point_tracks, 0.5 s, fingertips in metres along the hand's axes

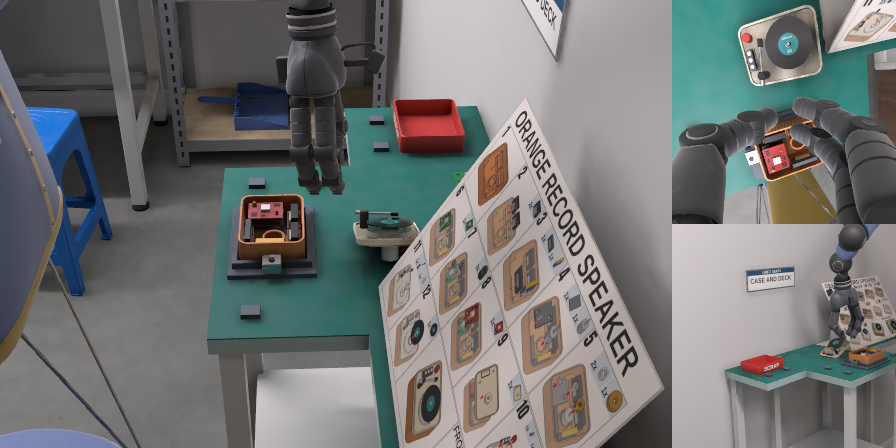R -10 -64 1110, 10 92 38, -24 39 -89, 14, tips 0 -18 176, 15 18 178, -15 18 178. Camera 1505, 0 -81 -59
0: (317.4, 80.5, 1.065)
1: (330.5, 168.3, 1.125)
2: (324.0, 177.2, 1.095)
3 thumb: (0.000, -0.018, 0.176)
4 index: (0.015, 0.018, 0.178)
5 middle: (-0.015, 0.018, 0.178)

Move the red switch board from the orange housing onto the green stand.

0: (284.4, 84.5, 1.062)
1: (296.7, 171.0, 1.125)
2: (302.3, 176.5, 1.106)
3 thumb: (0.000, -0.011, 0.175)
4 index: (0.015, 0.012, 0.176)
5 middle: (-0.015, 0.011, 0.177)
